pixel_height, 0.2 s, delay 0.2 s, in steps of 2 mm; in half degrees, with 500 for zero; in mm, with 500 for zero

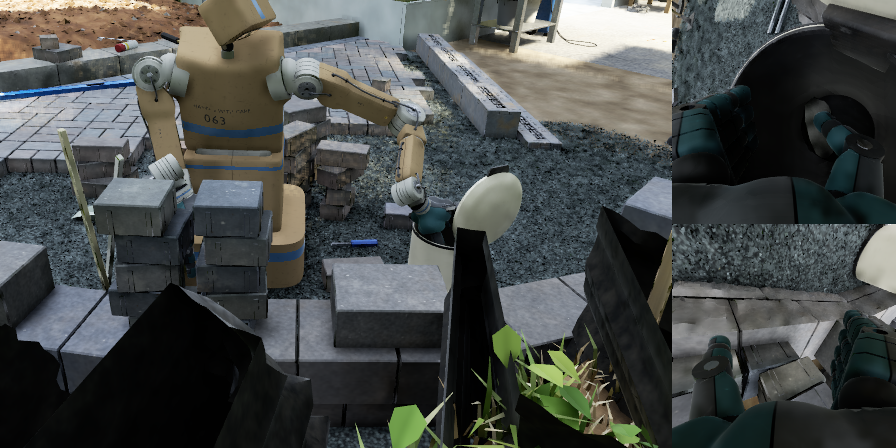R -283 860 1396, 53 84 -16, 84 -47 28, 156, tips 0 -96 181, 43 93 184, 14 93 184, -14 93 184, -43 93 184. L 425 904 1628, 67 69 27, -23 54 -81, 89, tips 0 59 180, 43 -56 183, 14 -56 183, -14 -56 183, -43 -56 183. Camera 1218, 2 47 88, 100 -5 0

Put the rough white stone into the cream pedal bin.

R219251179t500500500i500500500m500500500r500500500l500500500 L453220185503517472501t500500500i500500500m500500500r500500500l500500500
